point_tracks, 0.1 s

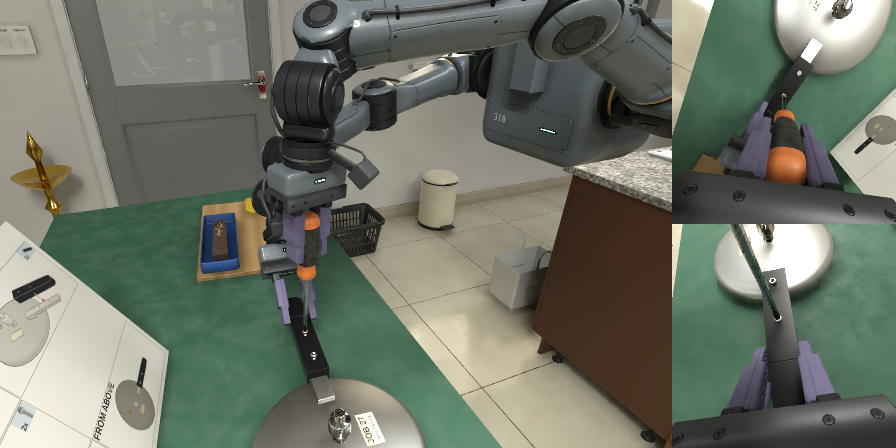R -62 151 682, 22 94 -28, -95 14 -27, 33. L -41 34 574, -4 90 44, -76 25 -60, 30. Base. Camera 499, 0 -89 -45
0: (284.4, 245.4, 0.716)
1: (312.8, 310.9, 0.689)
2: (282.0, 317.2, 0.675)
10: (307.0, 164.6, 0.521)
11: (291.1, 252.3, 0.559)
12: (319.7, 242.0, 0.588)
base: (0.000, 0.000, 0.000)

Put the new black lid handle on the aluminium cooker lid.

0: (284.4, 245.2, 0.716)
1: (303.6, 312.7, 0.685)
2: (291.5, 315.2, 0.679)
10: (306.7, 166.0, 0.522)
11: (297.9, 249.0, 0.572)
12: (312.2, 247.9, 0.576)
